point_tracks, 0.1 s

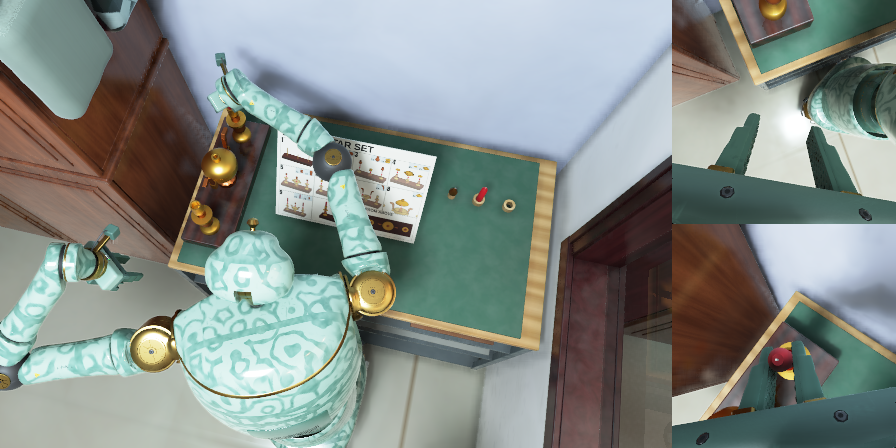R -298 -346 1409, -28 -13 95, 82 -54 17, 17. L -492 106 1227, 25 14 96, 67 69 -27, 47. Base. Camera 1444, -2 -35 -94
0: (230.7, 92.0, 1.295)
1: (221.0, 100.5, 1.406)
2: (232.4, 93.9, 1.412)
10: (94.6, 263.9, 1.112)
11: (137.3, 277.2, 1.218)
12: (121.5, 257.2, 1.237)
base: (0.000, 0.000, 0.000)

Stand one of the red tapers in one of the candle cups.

0: (230.6, 92.0, 1.296)
1: (218.0, 102.2, 1.405)
2: (235.3, 92.1, 1.415)
10: (94.6, 263.8, 1.113)
11: (137.4, 277.2, 1.219)
12: (121.6, 257.2, 1.237)
